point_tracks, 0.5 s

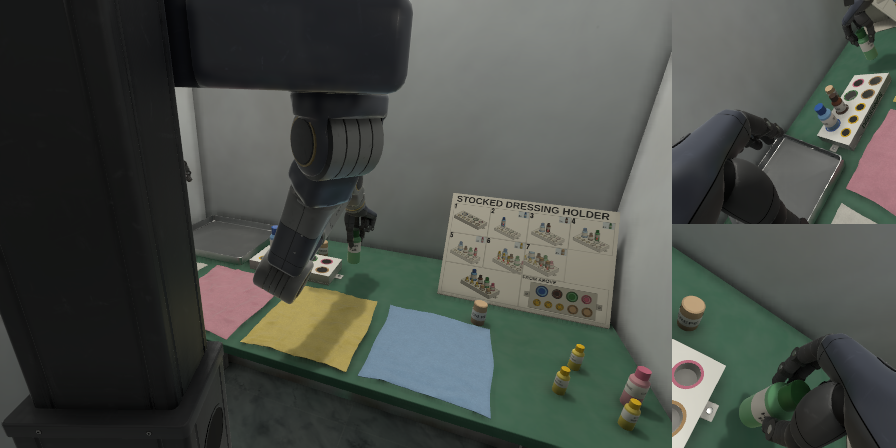R 56 47 1023, -3 93 36, 43 -31 85, 30, tips 15 22 124, 24 67 125, 6 67 125, -10 43 56, -22 42 51. L -458 -105 938, 18 85 49, -79 42 -44, 96, tips 15 12 123, 21 -106 124, 4 -106 125, -13 -107 122, -28 -104 102. Base. Camera 541, 3 -93 -36
0: (355.9, 200.1, 0.980)
1: (350.5, 242.0, 1.002)
2: (357.1, 236.0, 1.044)
3: (0.015, 0.022, 0.124)
4: (0.024, 0.067, 0.125)
5: (0.006, 0.067, 0.125)
6: (-0.010, 0.043, 0.056)
7: (-0.022, 0.042, 0.051)
10: (145.9, 141.1, 0.879)
11: (143.5, 192.3, 0.912)
12: (186.8, 176.4, 0.963)
13: (0.015, 0.012, 0.123)
14: (0.021, -0.106, 0.124)
15: (0.004, -0.106, 0.125)
16: (-0.013, -0.107, 0.122)
17: (-0.028, -0.104, 0.102)
base: (0.000, 0.000, 0.000)

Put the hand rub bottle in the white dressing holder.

0: (320.2, 193.4, 1.024)
1: (317.3, 233.0, 1.051)
2: (321.8, 229.0, 1.083)
3: (0.016, 0.039, 0.120)
4: (0.023, 0.060, 0.123)
5: (0.006, 0.059, 0.122)
6: (-0.010, 0.042, 0.056)
7: (-0.021, 0.041, 0.051)
10: (145.8, 141.1, 0.879)
11: (143.4, 192.3, 0.912)
12: (186.7, 176.4, 0.964)
